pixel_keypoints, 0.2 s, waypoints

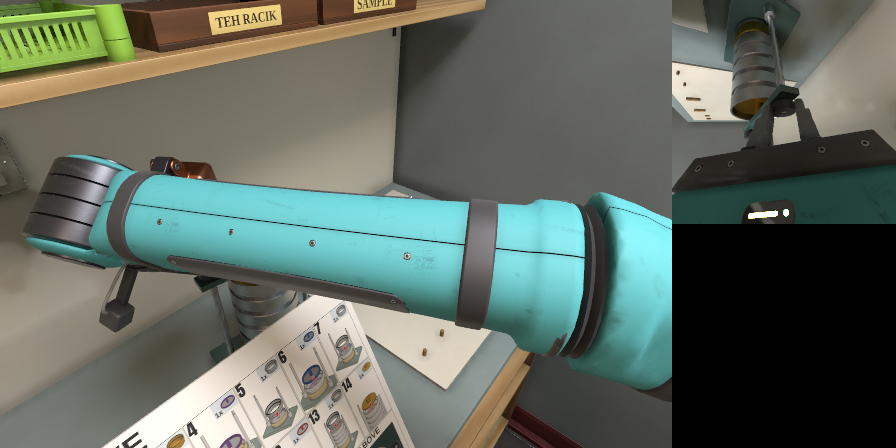R -184 63 550, 13 32 94, -98 -7 16, 30. Base. Camera 1407, -3 -83 -56

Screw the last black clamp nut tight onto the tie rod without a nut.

R295514551376574487364554520 B500500500
